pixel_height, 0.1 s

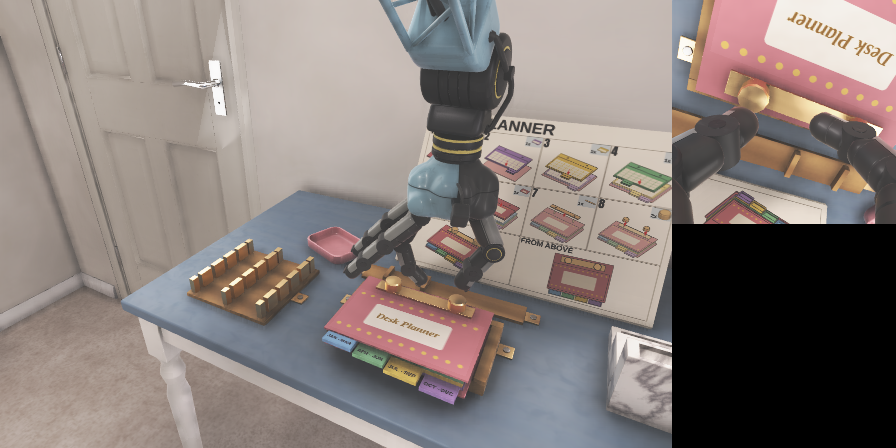R 146 346 512, 0 100 0, -98 0 19, 37, tips 0 -31 176, 30 125 157, 0 29 178, -30 124 157. Base. Camera 450, -1 46 89, 100 2 0

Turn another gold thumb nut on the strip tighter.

R453278101501459500501t500500500i500500500m500500500r500500500 B500500500
